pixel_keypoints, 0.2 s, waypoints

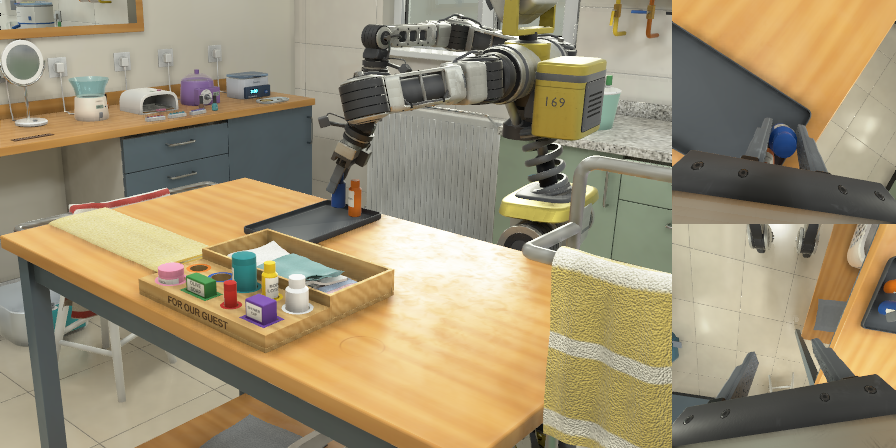R 100 -272 2046, -1 95 30, -29 29 -91, 75. L -2 -91 1857, -38 83 41, 34 -29 90, 33. Base. Camera 553, 1 -95 -31

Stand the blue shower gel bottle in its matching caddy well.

R538273500 L518355494501419492494426496 B500500500
